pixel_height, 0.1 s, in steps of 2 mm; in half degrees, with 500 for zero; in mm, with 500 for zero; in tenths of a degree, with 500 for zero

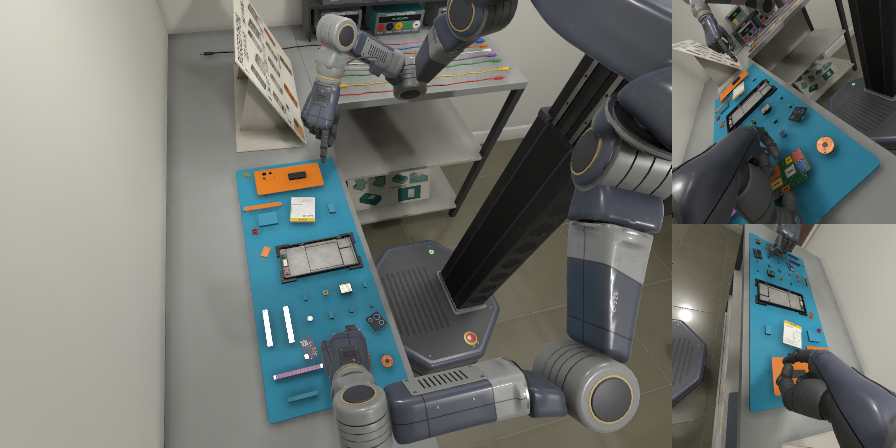R 12 624 699, 7 98 18, -34 19 -92, 0, tips 33 78 94, 29 110 121, 5 40 64, -10 37 59, -22 38 55. L 65 707 172, 0 100 0, 9 0 -100, 29, tips 16 -16 107, 16 -77 108, 7 -43 74, -10 -40 66, -21 -39 60. Base. Camera 1518, 4 82 57, 100 -5 0

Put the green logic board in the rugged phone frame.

R326137447t500500500i500499500m500499500r500500500l500500501 L349365405500500500501t500500500i500500500m500500500r500500500l500500500 B500500500
